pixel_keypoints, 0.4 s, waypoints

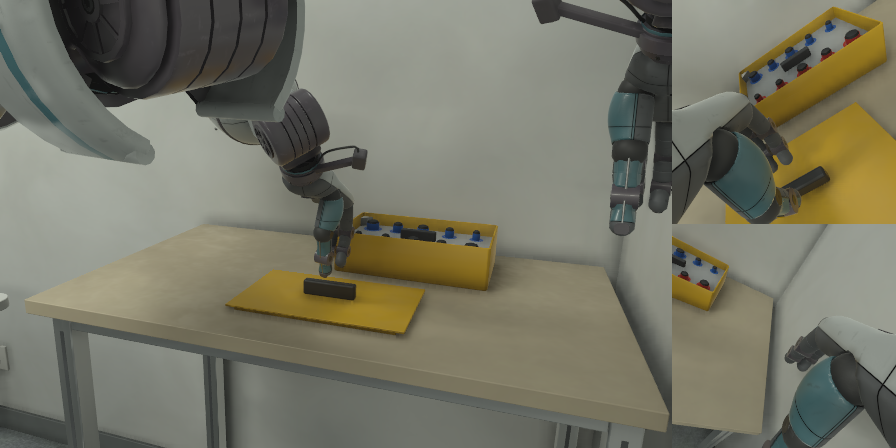R 307 -20 557, -2 97 25, 58 -19 79, 119, tips 21 -14 152, 30 130 154, 6 130 155. L -8 59 887, -2 97 25, -31 23 -92, 31, tips 21 -32 153, 30 -83 154, 6 -84 154. Base. Camera 351, 2 -97 -25

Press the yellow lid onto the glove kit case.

R814291500 L494475510489587513498574506t500496500i499501500m500501500 B500500500
